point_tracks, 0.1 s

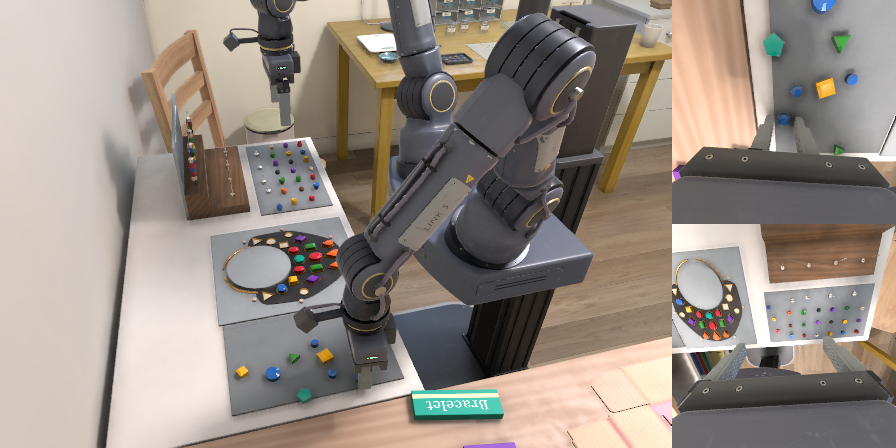R -118 -247 1085, 0 79 61, -26 -59 77, 110. L 42 233 806, 0 79 61, -15 -60 79, 29. Camera 1497, 0 -79 -61
0: (275.4, 50.3, 1.012)
1: (285.0, 120.0, 1.035)
2: (274.4, 94.7, 1.135)
10: (363.5, 319.1, 0.733)
11: (358.4, 358.2, 0.825)
12: (364.4, 383.9, 0.787)

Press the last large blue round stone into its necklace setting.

0: (275.5, 50.3, 1.012)
1: (285.0, 119.9, 1.035)
2: (274.4, 94.7, 1.135)
10: (363.7, 320.4, 0.734)
11: (358.4, 359.4, 0.826)
12: (364.4, 385.1, 0.788)
